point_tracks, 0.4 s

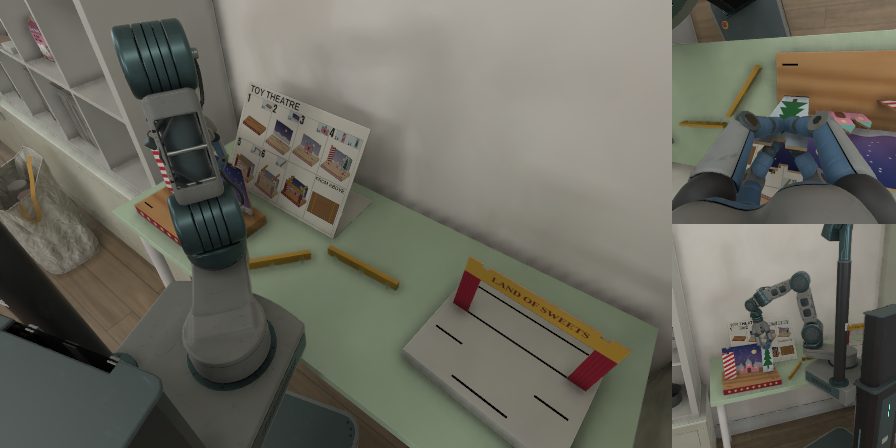R -309 -116 963, 15 79 59, -9 -59 80, 5, tips 0 -11 157, 11 0 156, 0 12 156, -12 0 157. Base. Camera 809, 0 -71 -71
0: (190.8, 130.2, 0.892)
1: (207.9, 178.2, 0.954)
2: (209.6, 173.3, 0.973)
3: (0.000, -0.011, 0.157)
4: (0.011, 0.000, 0.156)
5: (0.000, 0.012, 0.156)
6: (-0.012, 0.000, 0.157)
base: (0.000, 0.000, 0.000)

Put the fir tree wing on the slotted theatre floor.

0: (192.1, 134.0, 0.899)
1: (209.2, 181.0, 0.963)
2: (210.5, 176.9, 0.979)
3: (0.000, 0.009, 0.144)
4: (-0.018, -0.001, 0.135)
5: (0.000, -0.016, 0.136)
6: (0.018, -0.001, 0.136)
